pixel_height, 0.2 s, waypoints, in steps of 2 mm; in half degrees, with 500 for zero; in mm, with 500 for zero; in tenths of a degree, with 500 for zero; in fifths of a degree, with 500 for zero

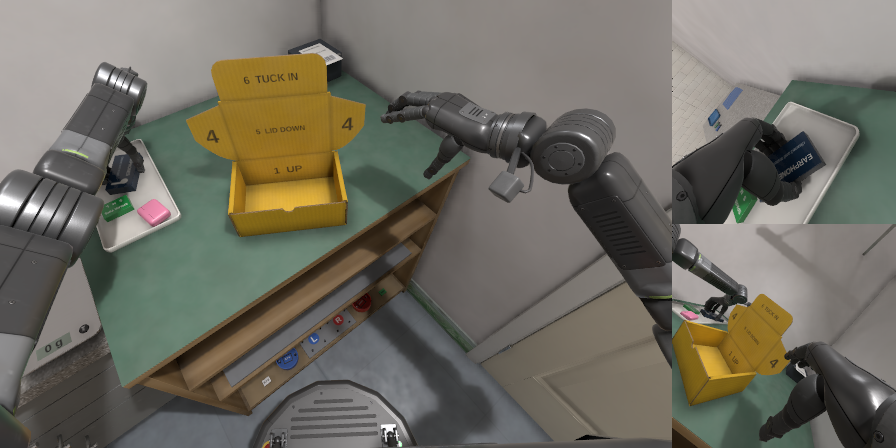R 120 349 407, -43 82 38, -61 -57 55, 96, tips 15 -12 123, 21 106 124, 4 106 125, -12 107 122, -28 104 102. L -494 507 512, 0 100 0, 98 0 18, 51, tips 15 -11 124, 21 -77 125, 4 -77 125, -13 -77 122, -27 -73 110. Base. Head -2 52. Camera 1366, -1 82 58, 100 1 0

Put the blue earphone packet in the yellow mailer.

R409144508t500500500i500500500m500500500r500501499l500499501 L119165435500500499485t501490499i500508499m500505499r500501500l500500500
